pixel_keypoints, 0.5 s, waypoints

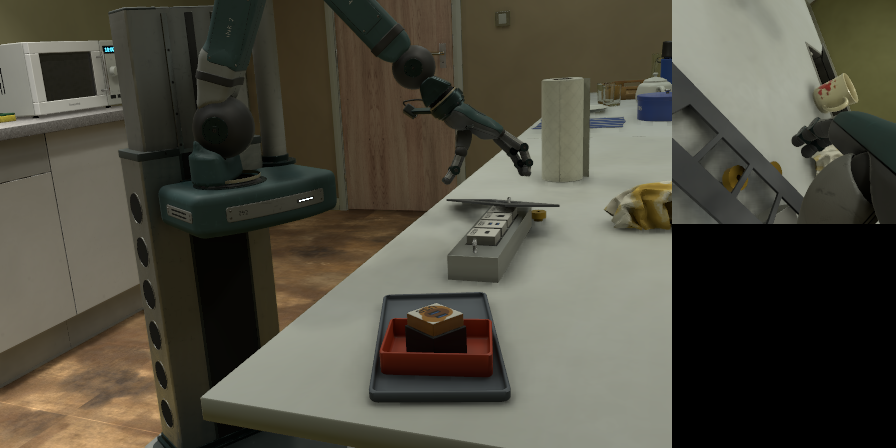R 271 -83 1220, 13 99 0, 98 -12 15, 96, tips 15 -27 115, 21 119 117, 4 118 119. Base. Camera 318, -8 -97 -24

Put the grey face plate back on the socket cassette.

R650342512630446514690432513t500505504i500492504m500494504 B500500500
